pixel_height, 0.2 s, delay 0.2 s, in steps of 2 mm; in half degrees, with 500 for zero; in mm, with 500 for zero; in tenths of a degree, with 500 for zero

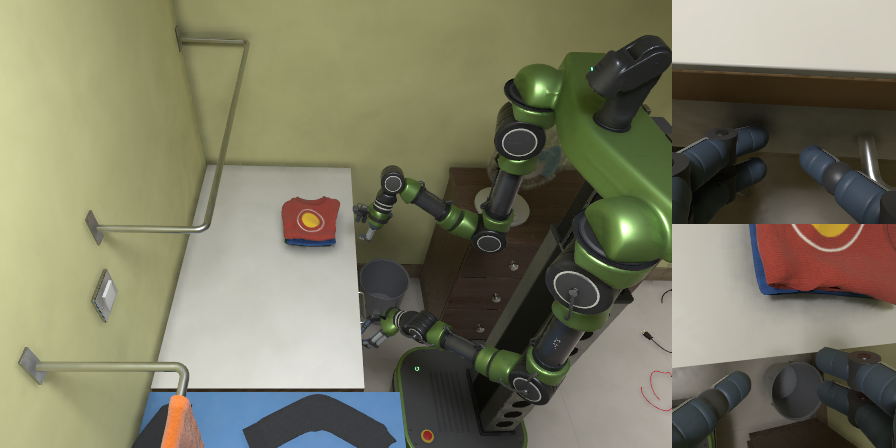R 141 1158 1056, -33 89 32, -2 -34 94, 41, tips 0 -30 145, 12 28 146, -12 28 146. L 152 1363 766, -72 69 -7, -2 7 100, 20, tips 0 19 146, 12 -18 147, -12 -18 147. Base. Camera 2075, 3 73 68, 100 -5 0

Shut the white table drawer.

R361227458500500500501t500499500i500501500m500500500 L359335356500500500504t500500500i500491503m500500501 B500500500
